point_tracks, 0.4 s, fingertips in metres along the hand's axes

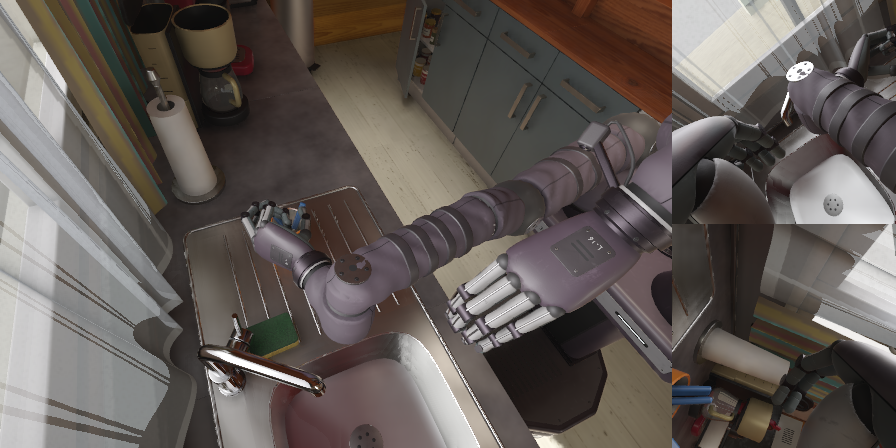R -98 -25 668, -2 -67 74, -99 -9 -11, 50, tips 15 9 140, 23 74 140, 6 75 141, -9 32 70, -22 32 63. L 204 89 435, -2 58 82, 93 -30 24, 114, tips 15 24 137, 21 -109 141, 4 -109 141, -13 -110 136, -28 -111 118. Camera 1608, 3 -58 -82
0: (276.4, 257.3, 0.579)
1: (301.5, 211.6, 0.672)
2: (264.0, 208.1, 0.664)
3 thumb: (0.015, 0.009, 0.140)
4 index: (0.023, 0.074, 0.140)
5 middle: (0.006, 0.075, 0.141)
6 ring: (-0.009, 0.032, 0.070)
7 little: (-0.022, 0.032, 0.063)
10: (552.7, 243.7, 0.337)
11: (544.3, 277.4, 0.451)
12: (455.0, 315.3, 0.419)
13 thumb: (0.015, 0.024, 0.137)
14 index: (0.021, -0.109, 0.141)
15 middle: (0.004, -0.109, 0.141)
16 ring: (-0.013, -0.110, 0.136)
17 little: (-0.028, -0.111, 0.118)

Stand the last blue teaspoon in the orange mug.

done
